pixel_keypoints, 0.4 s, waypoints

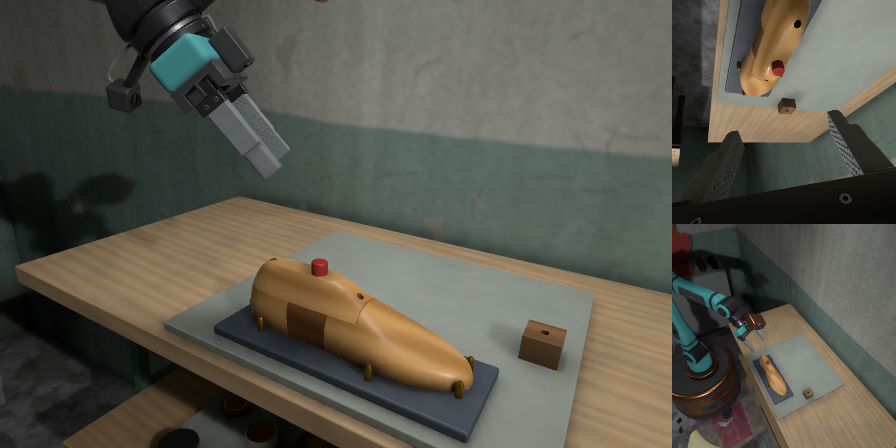R -64 -69 456, 61 75 26, -1 -32 95, 77. Base. Camera 1156, 3 -94 -33

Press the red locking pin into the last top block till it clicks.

R346228494423396494436371495 B500500500
